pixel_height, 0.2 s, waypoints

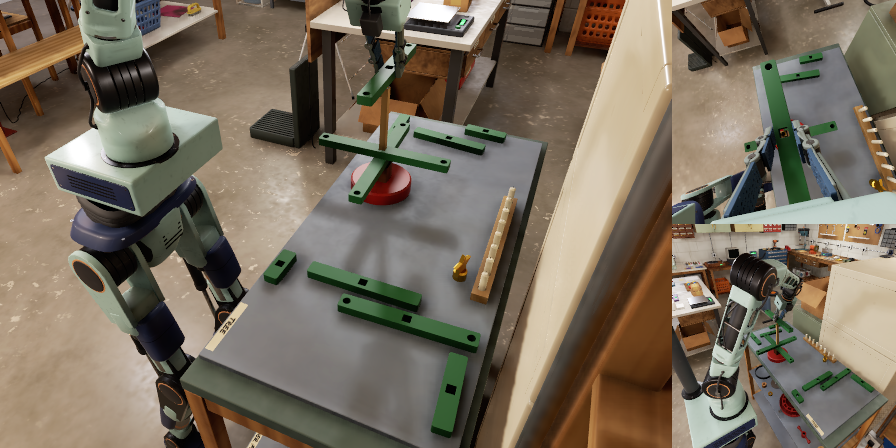R 99 394 957, 20 88 43, 92 -1 -40, 29. Base. Camera 707, -1 64 77, 100 1 0

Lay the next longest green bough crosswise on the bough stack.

R386070298499499500491 B500500500
